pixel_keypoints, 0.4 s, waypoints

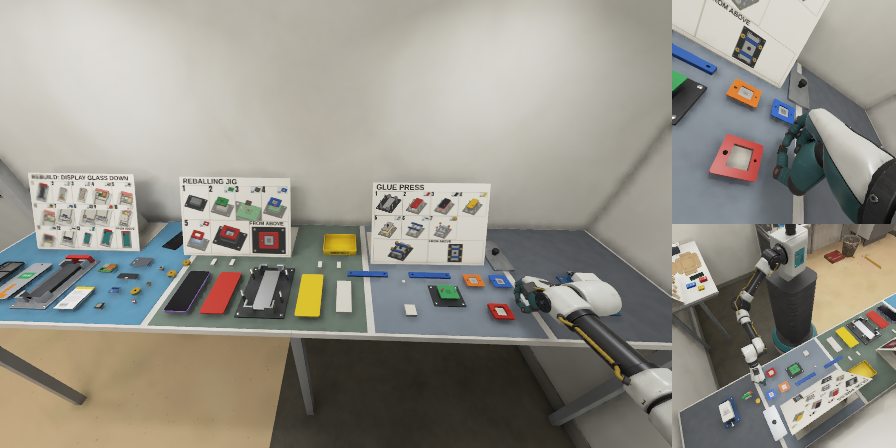R 558 242 726, -4 76 65, 24 -63 74, 3, tips 17 33 106, 19 59 108, 6 43 65, -10 41 58, -22 41 53. Base. Camera 657, 0 -80 -60

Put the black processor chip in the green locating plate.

R674574478655605505655598493t500503498i501496498m500501499r500500500l500501499 B500500500
